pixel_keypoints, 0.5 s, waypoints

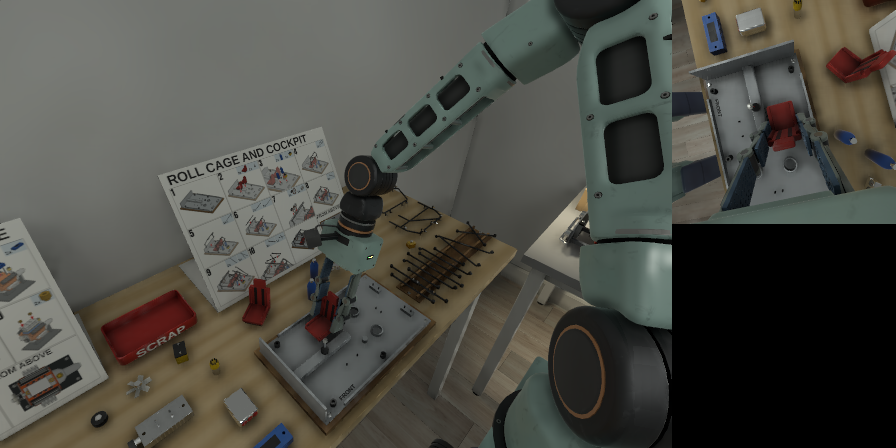R -15 172 677, -26 89 37, -70 -43 56, 43. Base. Camera 596, 4 -81 -59

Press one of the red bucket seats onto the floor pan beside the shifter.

R508555508501646511481622503 B500500500
